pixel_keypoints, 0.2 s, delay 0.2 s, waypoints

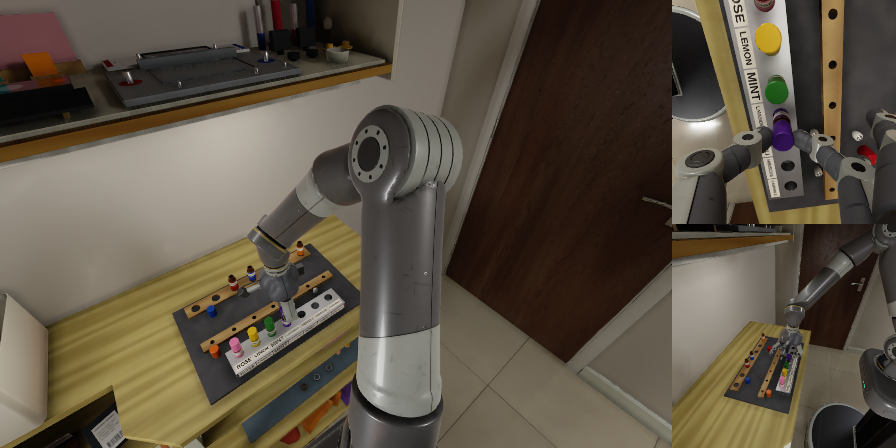R -144 232 853, -2 74 68, -47 -61 65, 18, tips 0 -23 176, 30 97 176, 0 18 178, -30 95 176. Base. Camera 841, 0 -76 -64

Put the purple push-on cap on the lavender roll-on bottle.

R443588507449631512446621502t500510497i500500500m500485494r500501500 B501500499
